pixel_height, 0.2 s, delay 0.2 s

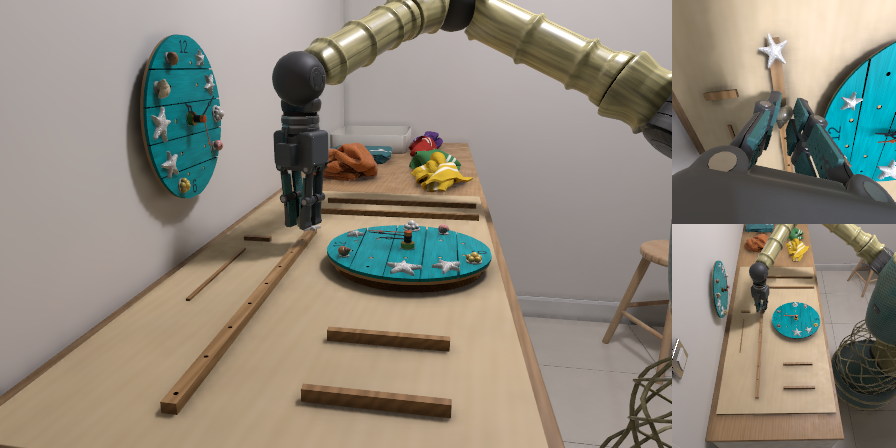R -59 247 900, 0 100 0, 83 -1 -56, 19. Base. Camera 317, 0 28 96, 100 1 0

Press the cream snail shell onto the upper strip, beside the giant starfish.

R318208097500552499493
